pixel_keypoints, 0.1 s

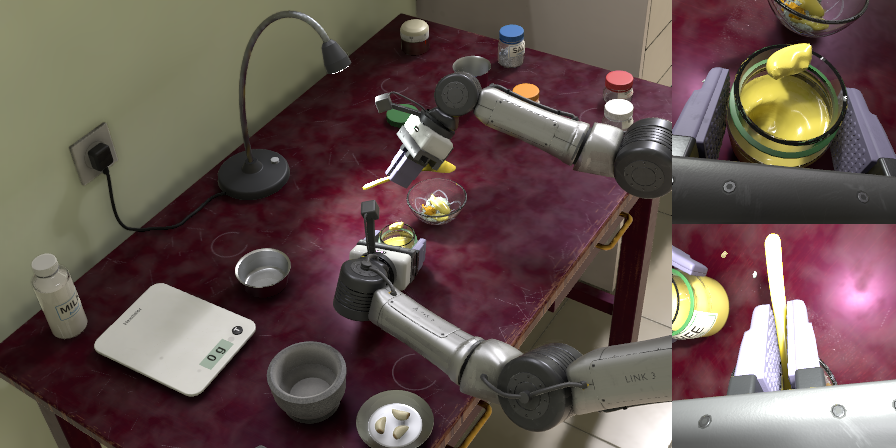R 110 -84 1704, -55 78 30, -25 -50 83, 9. L 103 39 1638, 38 -35 85, 92 17 -34, 69. Base. Camera 1168, -10 -74 -66

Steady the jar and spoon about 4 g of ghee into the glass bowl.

R608339503574431498568423495 L535576500585541501536527500 B500500500
